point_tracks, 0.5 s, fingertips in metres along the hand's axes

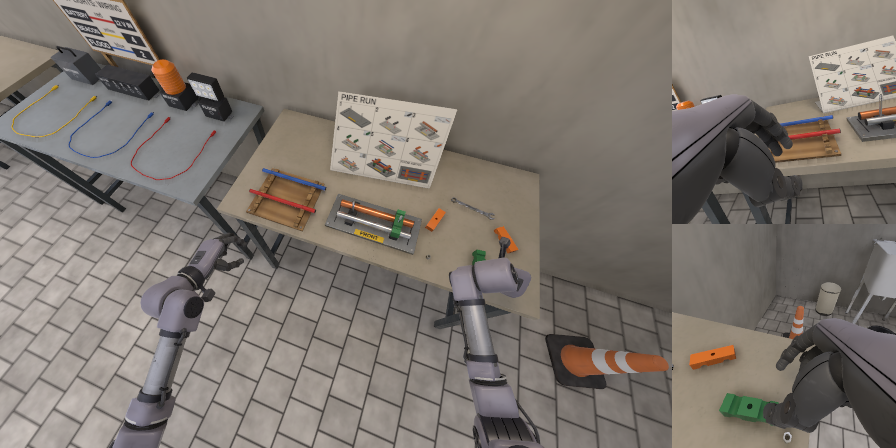R 484 133 749, 12 -4 99, 92 38 -9, 26, tips 15 18 125, 23 75 126, 5 43 74, -11 40 66, -27 38 59. L -282 84 744, 45 8 89, 0 100 -9, 34, tips 14 -22 124, 23 -71 125, 5 -71 126, -11 -40 66, -27 -37 60. Base. Head 0 63. Camera 853, 0 -45 -89
0: (523.7, 278.5, 0.630)
1: (490.9, 264.8, 0.751)
2: (506.1, 271.0, 0.747)
3 thumb: (0.015, 0.018, 0.125)
4 index: (0.023, 0.075, 0.126)
5 middle: (0.005, 0.043, 0.074)
6 ring: (-0.011, 0.040, 0.066)
7 little: (-0.027, 0.038, 0.059)
10: (201.8, 252.4, 0.638)
11: (238.9, 260.6, 0.742)
12: (239.5, 242.3, 0.747)
13 thumb: (0.014, -0.022, 0.124)
14 index: (0.023, -0.071, 0.125)
15 middle: (0.005, -0.071, 0.126)
16 ring: (-0.011, -0.040, 0.066)
17 little: (-0.027, -0.037, 0.060)
base: (0.000, 0.000, 0.000)
head: (-0.001, 1.099)

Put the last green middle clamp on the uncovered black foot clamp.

0: (506.3, 276.4, 0.703)
1: (479.0, 264.3, 0.824)
2: (492.7, 269.8, 0.820)
4 index: (0.023, 0.074, 0.126)
6 ring: (-0.011, 0.040, 0.067)
10: (201.8, 252.4, 0.637)
11: (239.0, 260.6, 0.742)
12: (239.5, 242.2, 0.747)
13 thumb: (0.015, -0.022, 0.124)
16 ring: (-0.011, -0.040, 0.065)
